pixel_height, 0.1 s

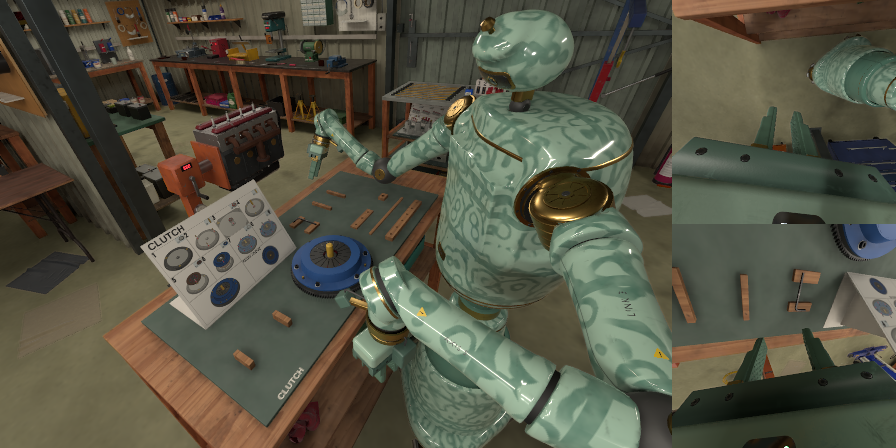R -130 566 1105, -33 92 -23, -19 -31 -93, 50. L 51 542 293, 0 100 0, 78 0 62, 21. Base. Camera 750, -4 59 80, 100 7 0

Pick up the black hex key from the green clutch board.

R311173189498500501500 L385368208 B500500500
